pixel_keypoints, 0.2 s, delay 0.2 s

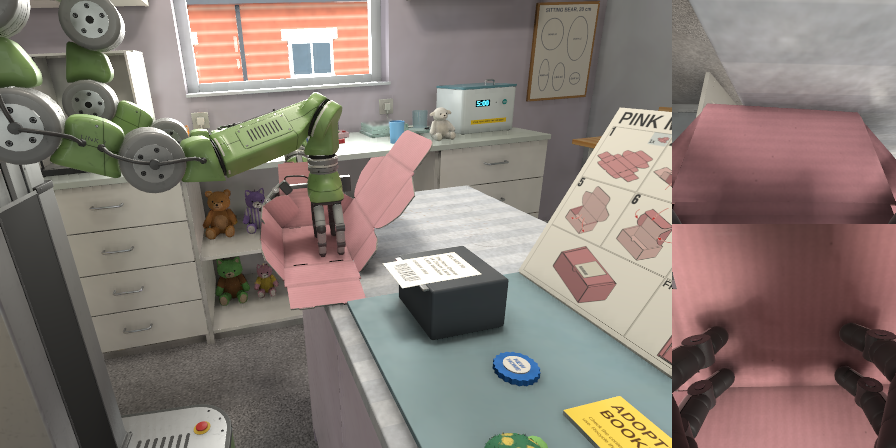R -16 33 883, 6 93 35, -14 -34 93, 80, tips 19 -48 147, 18 48 147, -18 48 146, -18 -49 147. L -70 -27 1015, 20 90 -39, 97 -13 20, 126, tips 18 101 127, 18 -101 130, -18 -104 127, -18 97 133. Base. Camera 1208, -5 -93 -35

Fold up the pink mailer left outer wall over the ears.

R488450504494544507489518500t500500500i500497501m500500501r500504502 L463420500500477500441487500t500500500i500499499m500499498r500505496 B500500500
